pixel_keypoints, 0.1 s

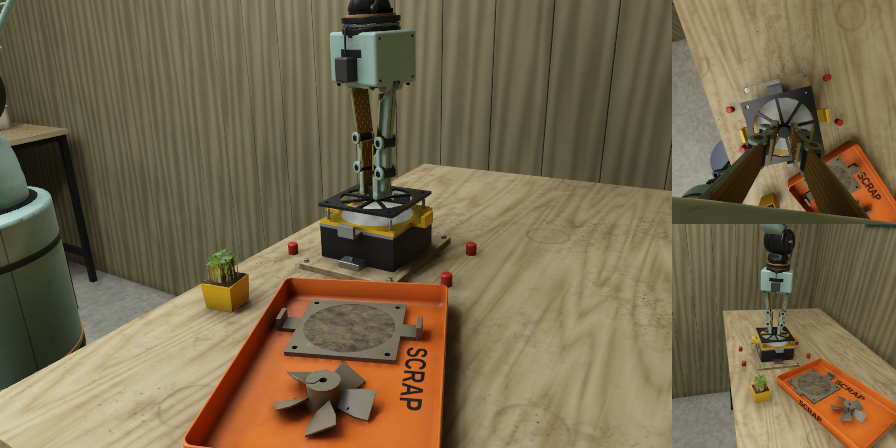R 66 -71 961, 5 94 34, 56 26 -79, 22. Base. Camera 408, -5 -94 -35

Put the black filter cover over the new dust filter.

R537330499535435491542440509 B500500500
